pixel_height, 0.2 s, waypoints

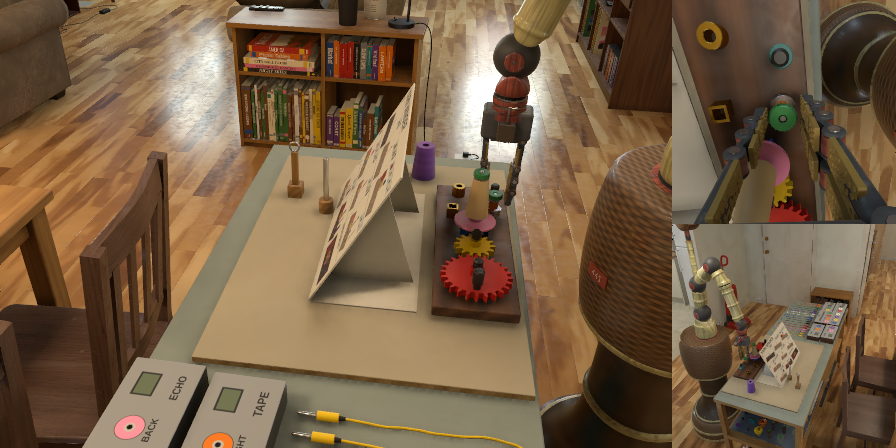R 328 645 1150, 0 100 0, 97 0 -23, 35. Base. Camera 751, 0 53 85, 100 0 0

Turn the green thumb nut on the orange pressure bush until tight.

R495189105500440501500 B501500500
